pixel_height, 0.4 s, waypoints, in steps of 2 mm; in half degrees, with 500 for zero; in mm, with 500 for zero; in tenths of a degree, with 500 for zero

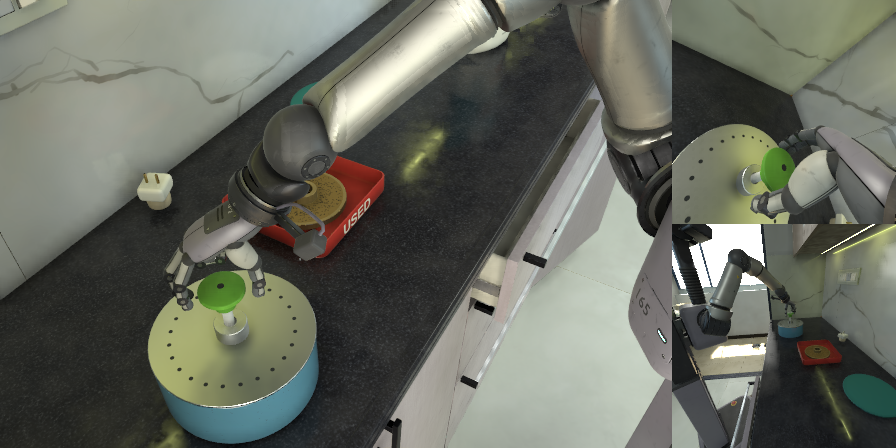R -141 506 438, -2 100 -3, -99 -2 -14, 63, tips 12 1 104, 20 76 105, 5 76 105, -8 34 53. Base. Camera 1492, -2 68 73, 100 3 0

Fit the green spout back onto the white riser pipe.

R244271508502500498499t500501500i500500500m500501500r500500502 B500500500
